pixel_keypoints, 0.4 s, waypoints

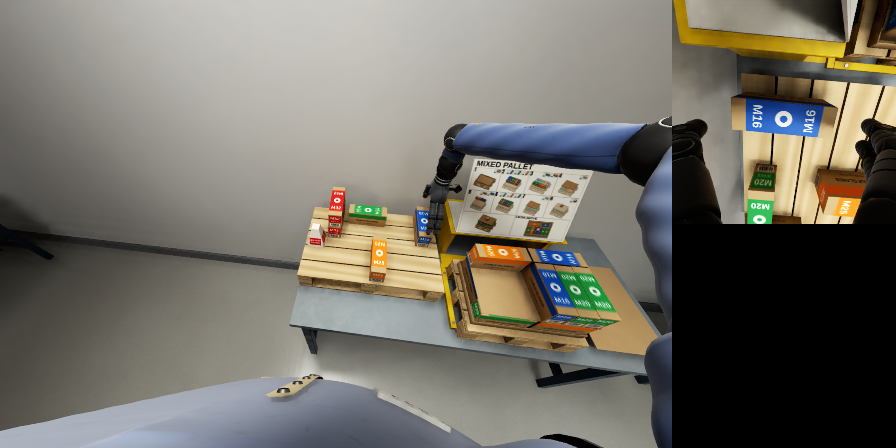R 403 -47 1031, 0 64 77, -11 76 -64, 152, tips 0 -108 166, 15 106 168, -15 106 168. Base. Camera 994, 0 -64 -77

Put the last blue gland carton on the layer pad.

R595467544585475538588517542t500500500i500500500m500500500 B500500500
